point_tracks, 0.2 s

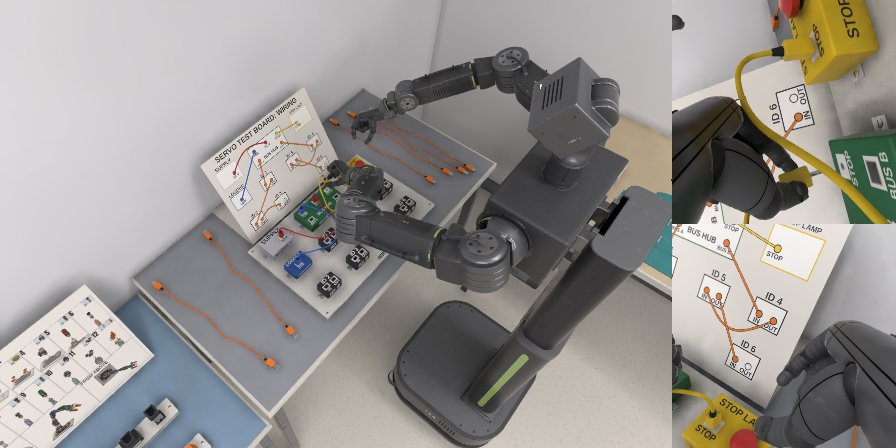R 79 -270 1529, -23 82 53, -85 -44 30, 18, tips 13 18 104, 13 61 105, 6 37 62, -8 34 55, -18 33 50. L -25 -137 1527, -77 35 54, 1 85 -53, 3, tips 13 -27 104, 14 -46 105, 6 -38 53, -8 -36 47, -18 -35 43. Base. Camera 2067, -2 -55 -84
0: (370.1, 101.6, 1.466)
1: (365.1, 140.0, 1.523)
2: (354.7, 135.4, 1.535)
3: (0.013, 0.018, 0.104)
4: (0.013, 0.061, 0.105)
5: (0.006, 0.037, 0.062)
6: (-0.008, 0.034, 0.055)
7: (-0.018, 0.033, 0.050)
10: (357.1, 163.9, 1.462)
11: (327.0, 182.5, 1.521)
12: (327.0, 176.6, 1.533)
13: (0.013, -0.027, 0.104)
14: (0.014, -0.046, 0.105)
15: (0.006, -0.038, 0.053)
16: (-0.008, -0.036, 0.047)
17: (-0.018, -0.035, 0.043)
base: (0.000, 0.000, 0.000)

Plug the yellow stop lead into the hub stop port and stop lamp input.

0: (374.0, 104.9, 1.489)
1: (364.7, 143.2, 1.532)
2: (354.7, 138.0, 1.544)
3: (0.013, 0.017, 0.104)
5: (0.005, 0.037, 0.062)
10: (358.1, 164.8, 1.466)
11: (327.2, 182.3, 1.523)
12: (327.2, 177.2, 1.534)
13: (0.015, -0.046, 0.097)
14: (0.017, -0.028, 0.098)
15: (0.006, -0.038, 0.052)
